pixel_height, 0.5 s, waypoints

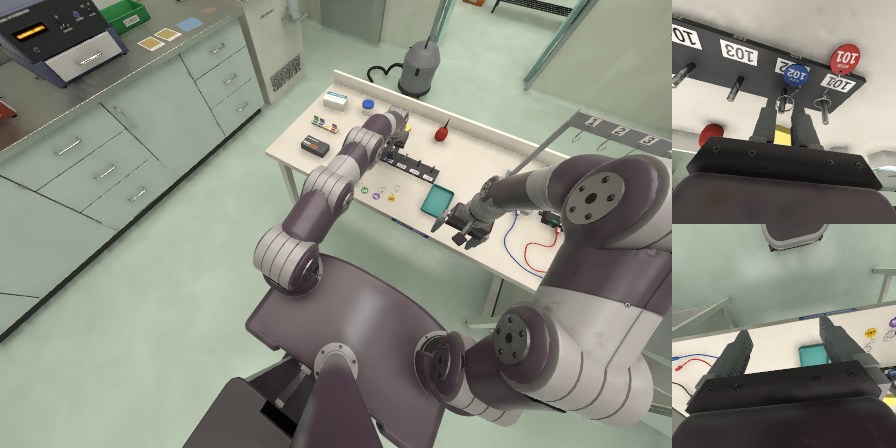R 344 615 260, 0 100 0, -85 0 53, 94. L 245 718 709, 21 92 34, -89 4 45, 24. Camera 763, 0 90 44, 100 0 0

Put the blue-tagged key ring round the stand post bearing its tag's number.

R451235147500500500500 L392149033500500501515
